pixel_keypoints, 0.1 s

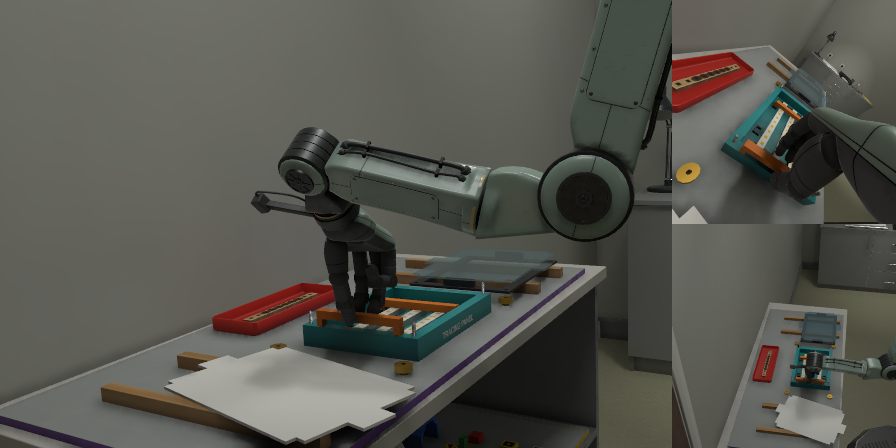R 31 126 1120, 6 99 15, 54 -16 83, 26, tips 19 34 149, 30 79 150, 8 79 150, -14 48 79. Base. Camera 370, -6 -99 -15

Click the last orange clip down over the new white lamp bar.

R515507500513630502526619499t500503500i500497500m500498500r500500500 B500500500
